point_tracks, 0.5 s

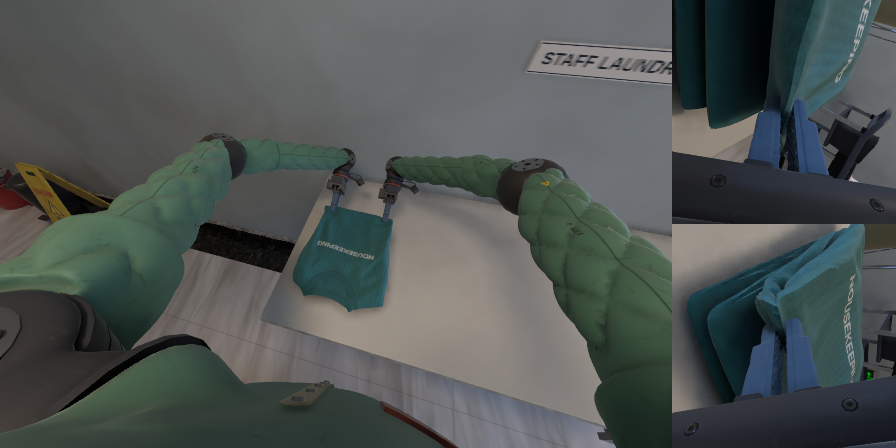R 188 -18 932, -24 97 -7, -14 -10 -98, 6. L -11 -59 968, -23 97 -7, -15 -11 -98, 8. Base. Head 16 49. Camera 1587, 0 -64 -76
0: (391.0, 188.5, 0.940)
1: (383.8, 218.8, 0.945)
2: (384.2, 218.0, 0.919)
10: (339.0, 179.3, 0.976)
11: (331.7, 207.5, 0.954)
12: (332.8, 208.7, 0.981)
base: (0.000, 0.000, 0.000)
head: (0.285, 0.858)

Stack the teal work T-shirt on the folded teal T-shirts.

0: (391.4, 186.9, 0.953)
1: (384.4, 216.8, 0.957)
2: (384.8, 216.0, 0.933)
10: (340.1, 177.5, 0.991)
11: (333.0, 205.3, 0.969)
12: (334.0, 206.5, 0.996)
